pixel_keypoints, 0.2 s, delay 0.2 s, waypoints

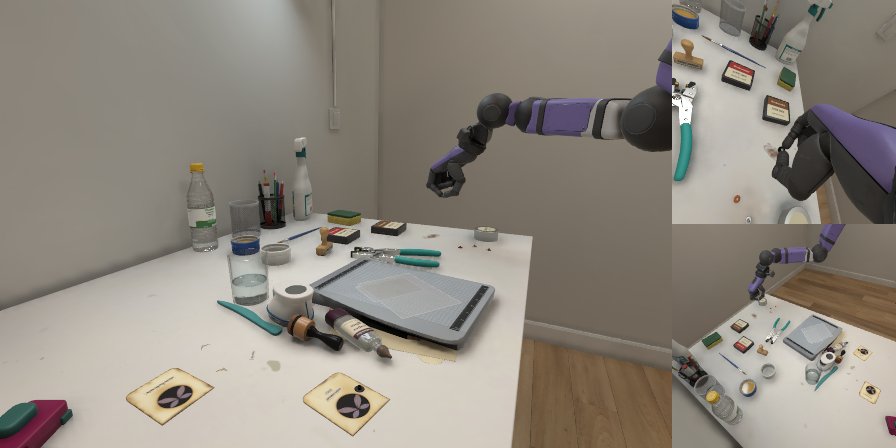R 274 -64 916, -1 99 14, -59 -12 80, 0, tips 18 37 104, 19 56 103, 7 33 77, -8 30 70, -17 31 62. Base. Camera 282, -2 -97 -25

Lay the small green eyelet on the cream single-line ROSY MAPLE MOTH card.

R608391501609463501603462501t501503499i501497498m500500499r499500499l501501499 B500537500
